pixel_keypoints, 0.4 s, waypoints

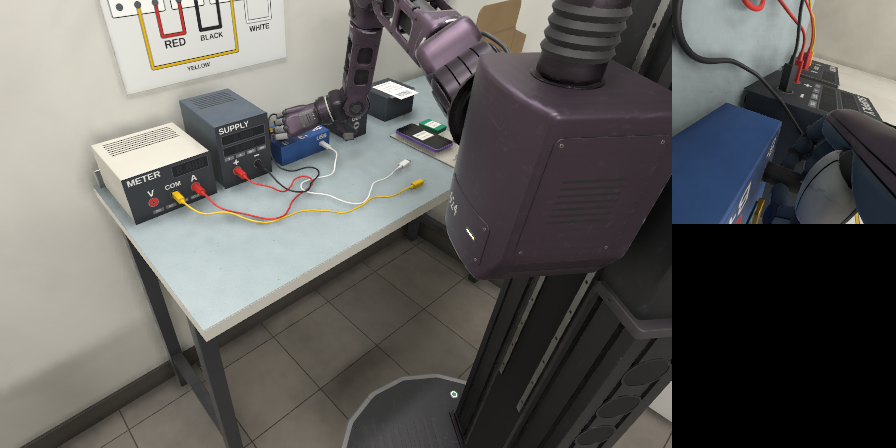R -139 -219 1039, -71 4 70, -61 45 -65, 4, tips 14 28 90, 15 51 91, 6 37 56, -8 35 50, -18 34 45. Base. Camera 1322, 2 -78 -62

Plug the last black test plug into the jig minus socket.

R475348500446360503436367497t501494500i498508500m499500507r500499505l500500503 B500500500
